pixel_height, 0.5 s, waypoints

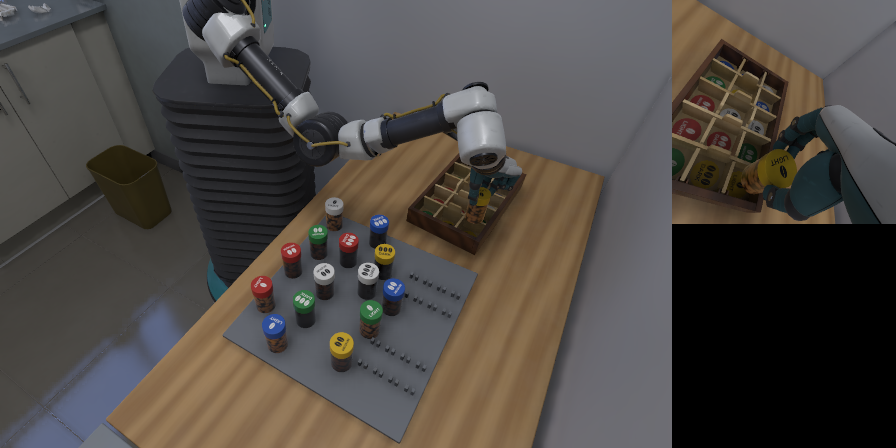R 305 611 669, 0 100 0, 73 0 68, 35, tips 15 21 124, 24 71 126, 6 71 125, -10 42 56, -22 42 51. Base. Camera 757, 0 72 69, 100 0 0

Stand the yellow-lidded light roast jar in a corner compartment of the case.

R474214084500500500485t501512498i499493499m500495498r500500501l500500500 B500500500
